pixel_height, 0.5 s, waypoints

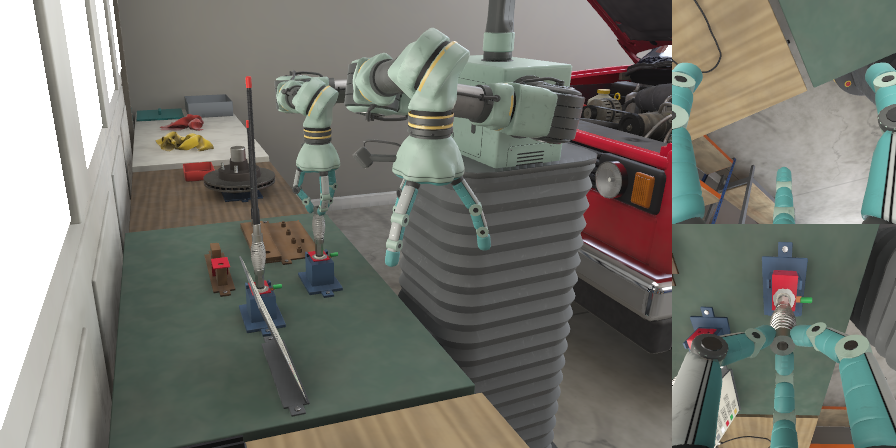R -40 429 1242, 0 100 0, 98 0 -19, 15, tips 0 -17 146, 13 7 146, -12 8 146. L 125 314 773, 0 100 0, -36 0 93, 142, tips 0 82 147, 71 -41 147, -71 -41 147. Base. Camera 617, 0 35 94, 100 0 0

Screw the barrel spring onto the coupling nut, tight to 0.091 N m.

R318206188500640500485t500515492i483489489m516486489 L424237303 B500500500
